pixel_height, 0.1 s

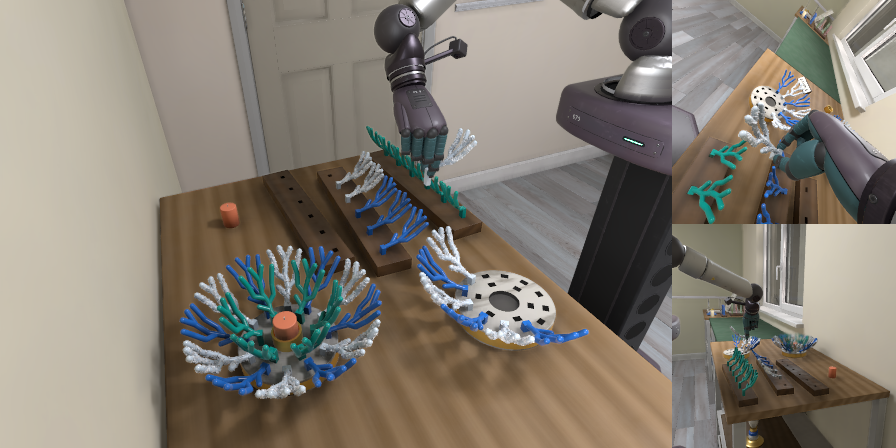R 139 349 667, 2 100 -1, 23 -2 -97, 0, tips 16 36 124, 17 56 126, 6 45 63, -10 43 55, -22 42 51. Base. Camera 508, -3 57 82, 100 6 0

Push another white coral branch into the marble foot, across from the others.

R465189149499503497500t502514495i501486495m500500500r500499500l500500500 B500500500
